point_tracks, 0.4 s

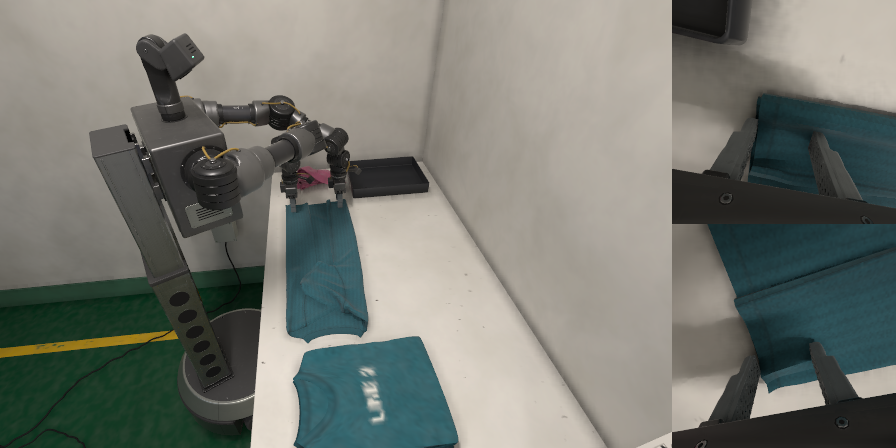R -183 -80 1490, 2 79 61, 10 61 -79, 50. L 14 -100 1506, 2 79 61, 10 61 -79, 51. Base. Camera 875, -3 -79 -61
0: (289.7, 180.3, 1.416)
1: (292.6, 200.0, 1.517)
2: (292.6, 209.1, 1.462)
10: (337.7, 175.9, 1.432)
11: (339.2, 204.6, 1.478)
12: (337.4, 195.5, 1.534)
base: (0.000, 0.000, 0.000)

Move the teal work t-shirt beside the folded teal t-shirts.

0: (289.6, 180.7, 1.416)
1: (292.5, 200.3, 1.517)
2: (292.6, 209.5, 1.462)
10: (337.8, 176.1, 1.433)
11: (339.2, 204.6, 1.480)
12: (337.5, 195.9, 1.534)
